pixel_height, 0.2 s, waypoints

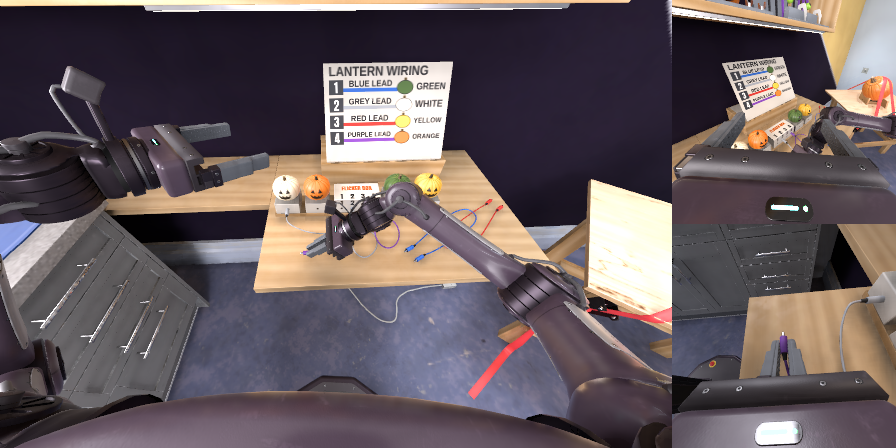R -66 516 343, -76 64 -5, -6 0 100, 11. L -152 190 326, 70 19 69, 70 3 -72, 110. Base. Camera 567, 0 76 65, 100 0 0

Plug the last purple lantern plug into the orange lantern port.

R311248054500503500489 L239144378500500500500 B500500500
